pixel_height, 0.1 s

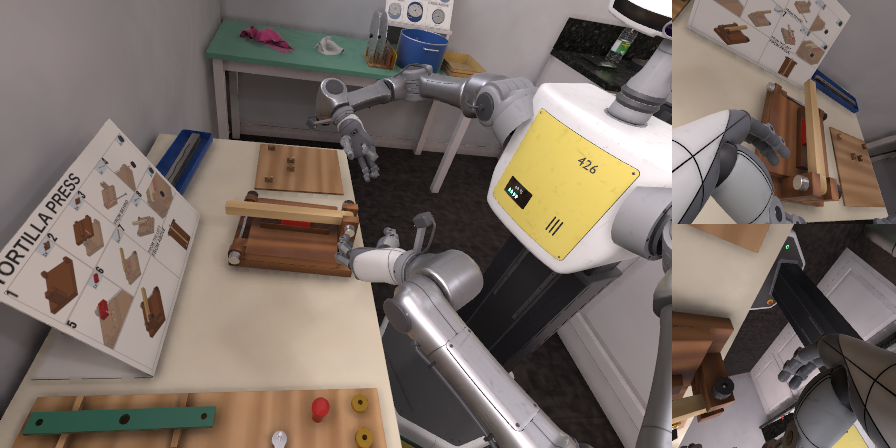R 137 490 755, 8 3 -100, 76 64 8, 68, tips 12 9 134, 26 93 135, 7 93 135, -11 44 71. L 139 488 496, 10 36 93, 88 -47 9, 67, tips 12 -9 134, 26 -93 136, 7 -93 135, -11 -44 71. Base. Camera 663, 10 68 73, 99 -15 0

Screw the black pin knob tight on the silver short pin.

R363156192499500508501t500499500i500500500m500500500r500500500 L372234194490506499502t500501500i500499500m500499500r500500499 B500500500
